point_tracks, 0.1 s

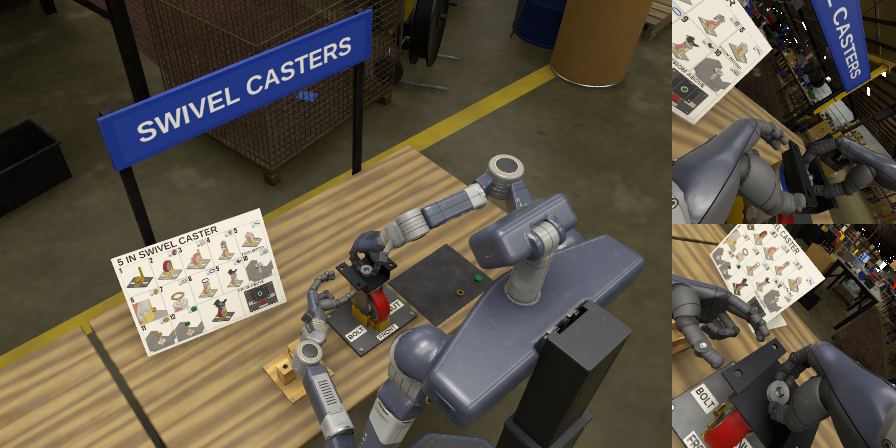R 81 119 1651, 0 72 70, -85 -36 37, 27, tips 15 24 124, 23 65 125, 6 66 125, -11 43 56, -22 42 50. L 13 161 1610, 76 -47 45, 65 47 -60, 70, tips 15 -4 124, 24 -89 126, 7 -89 125, -10 -40 66, -21 -39 59. Base. Camera 1472, -1 -70 -72
0: (366.4, 235.9, 1.567)
1: (372.5, 270.3, 1.642)
2: (357.3, 263.6, 1.660)
3: (0.015, 0.024, 0.124)
4: (0.023, 0.065, 0.125)
5: (0.006, 0.066, 0.125)
6: (-0.011, 0.043, 0.056)
7: (-0.022, 0.042, 0.050)
10: (304.4, 307.9, 1.556)
11: (351.1, 293.0, 1.583)
12: (329.0, 274.9, 1.637)
13: (0.015, -0.004, 0.124)
14: (0.024, -0.089, 0.126)
15: (0.007, -0.089, 0.125)
16: (-0.010, -0.040, 0.066)
17: (-0.021, -0.039, 0.059)
base: (0.000, 0.000, 0.000)

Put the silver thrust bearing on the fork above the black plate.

0: (366.1, 238.3, 1.573)
1: (369.8, 271.3, 1.651)
2: (359.4, 266.7, 1.663)
3: (0.016, 0.038, 0.121)
4: (0.023, 0.060, 0.124)
5: (0.006, 0.059, 0.123)
6: (-0.011, 0.043, 0.055)
7: (-0.022, 0.042, 0.051)
10: (304.3, 307.8, 1.556)
11: (351.0, 293.0, 1.583)
12: (329.0, 274.9, 1.637)
13: (0.015, -0.005, 0.124)
16: (-0.010, -0.041, 0.066)
